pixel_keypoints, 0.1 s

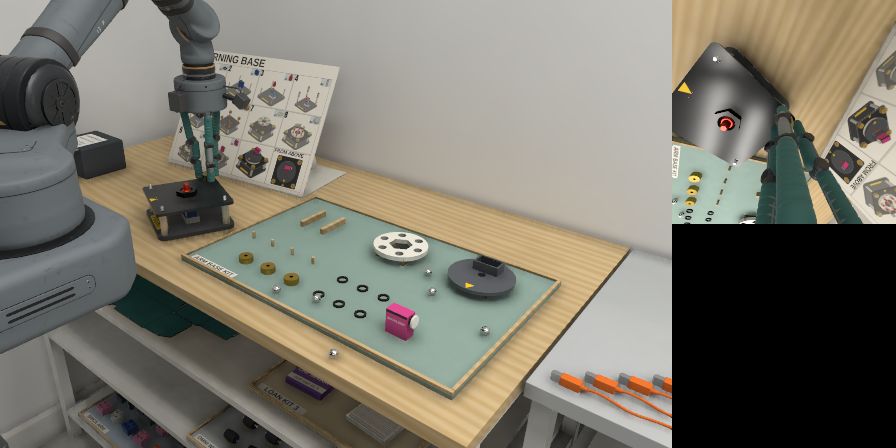R -269 -109 1243, -1 90 44, -44 -39 81, 24. Camera 1319, 1 -90 -43

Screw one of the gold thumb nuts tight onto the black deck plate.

R367338500370427501374416499
